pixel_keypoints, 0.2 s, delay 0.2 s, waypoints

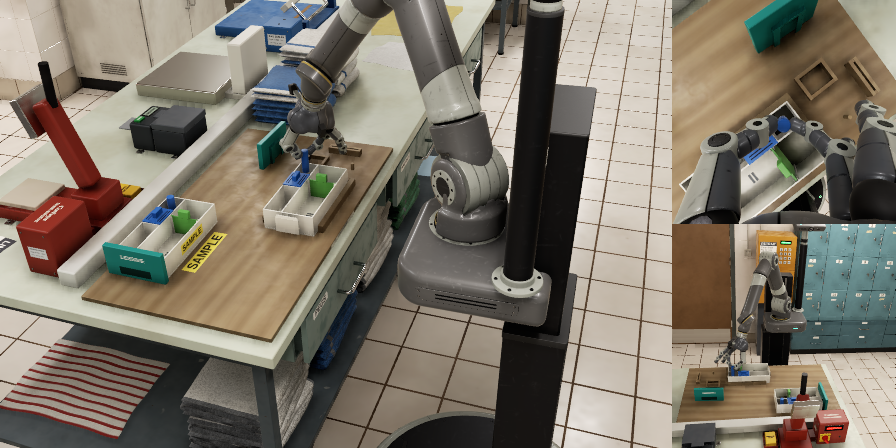R -79 -188 1990, -14 56 81, 87 -31 37, 12, tips 0 -19 175, 30 100 174, 0 16 177, -30 96 176. Base. Camera 1946, -5 -83 -56

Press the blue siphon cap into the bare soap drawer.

R474353506466400507472397504t500520491i500500500m500468484r500500500 B500500499
